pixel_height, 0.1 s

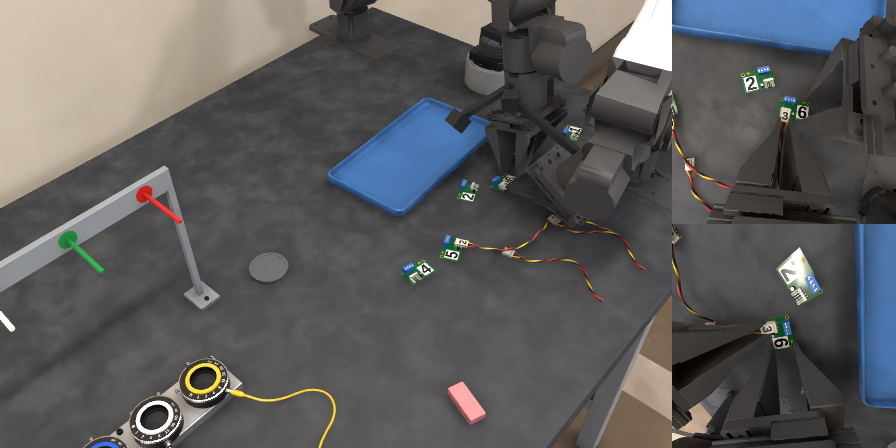R 225 637 762, 13 97 -21, -68 24 69, 24. L 223 629 725, -36 86 36, 72 0 70, 9. Camera 652, -3 69 72, 100 5 0

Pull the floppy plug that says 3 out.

R510170015500501500490 L515184023500500500491
